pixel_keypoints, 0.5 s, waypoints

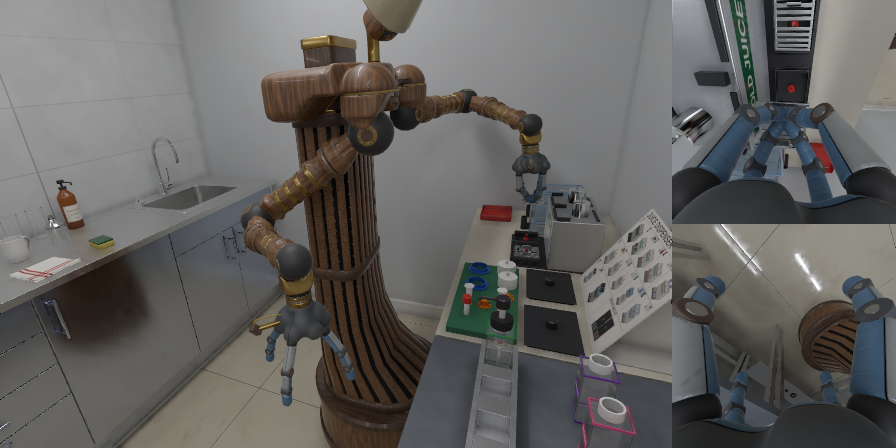R -68 345 907, 9 93 36, 36 -36 86, 195, tips 0 -110 179, 109 0 179, 0 109 179, -109 0 179. L 770 -104 1451, 18 93 31, -93 27 -26, 3, tips 0 11 177, 11 1 178, -2 -12 178, -12 -1 177. Base. Camera 695, -9 -93 -36

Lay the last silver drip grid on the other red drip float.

R466646500451757500489666500t500500500i500500500m500500500r500500500 L687456523687500523689498521t499483489i475495483m504526483r525509482 B500500500
